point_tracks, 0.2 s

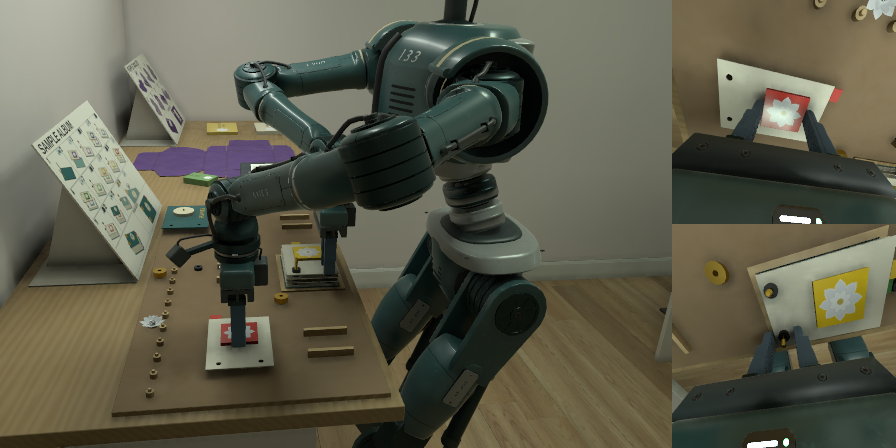R -15 72 1129, -3 93 36, -14 -36 92, 28. L -149 159 938, -4 93 36, -16 -37 92, 55. Base. Camera 527, 3 -93 -36
0: (329.1, 200.7, 1.086)
1: (328.8, 267.7, 1.107)
2: (325.5, 256.9, 1.151)
10: (235.6, 255.1, 0.894)
11: (237.3, 314.2, 0.972)
12: (237.7, 339.8, 0.903)
base: (0.000, 0.000, 0.000)

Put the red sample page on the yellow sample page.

0: (325.9, 186.3, 1.081)
1: (325.6, 253.9, 1.102)
2: (322.4, 243.6, 1.146)
10: (235.6, 255.2, 0.894)
11: (237.3, 314.9, 0.970)
12: (237.7, 339.2, 0.905)
